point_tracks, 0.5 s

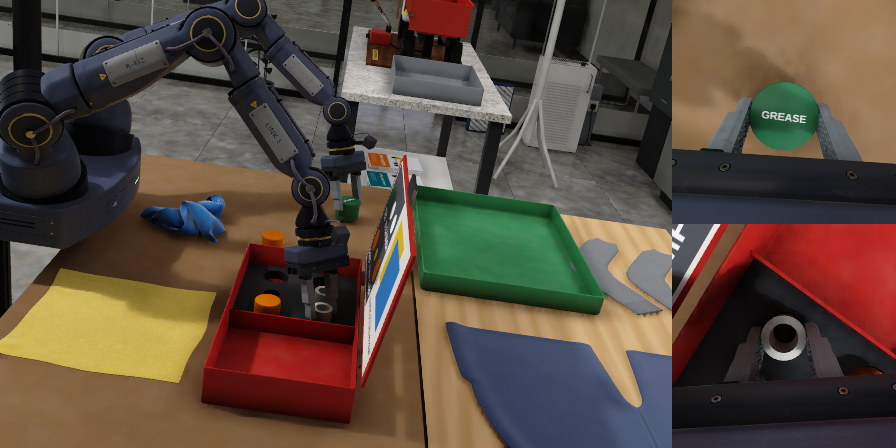R -27 155 1443, 8 99 13, -79 14 -59, 37. L 29 -51 1932, 12 98 16, -69 20 -70, 57. Base. Camera 1573, 13 -91 -39
0: (314.9, 243.2, 1.427)
1: (332.6, 305.4, 1.460)
2: (307.4, 311.8, 1.426)
10: (341.3, 152.9, 1.912)
11: (336.1, 205.0, 1.905)
12: (357.6, 199.3, 1.959)
base: (0.000, 0.000, 0.000)

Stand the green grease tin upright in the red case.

0: (315.3, 241.7, 1.427)
1: (336.3, 303.2, 1.463)
2: (304.4, 311.1, 1.421)
10: (344.8, 127.0, 1.859)
11: (340.1, 180.1, 1.855)
12: (360.2, 175.9, 1.900)
